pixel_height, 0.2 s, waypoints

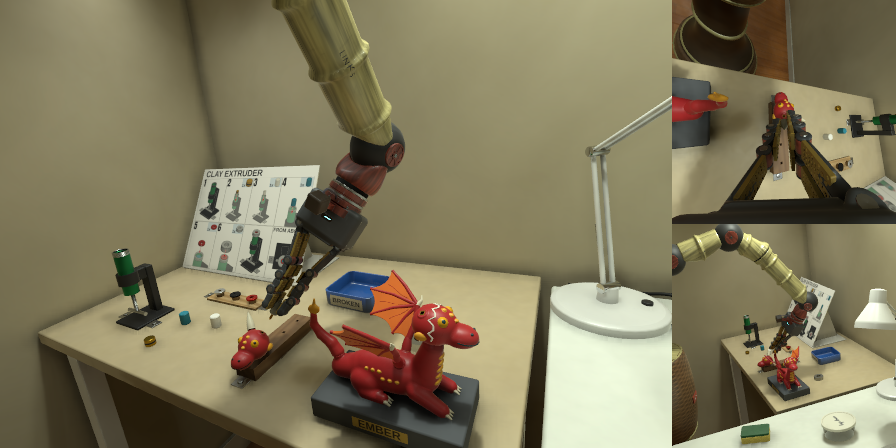R -114 262 525, -62 77 -15, -74 -51 44, 9. Camera 371, -3 27 96, 99 11 0

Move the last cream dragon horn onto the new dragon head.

R279302105499498501491
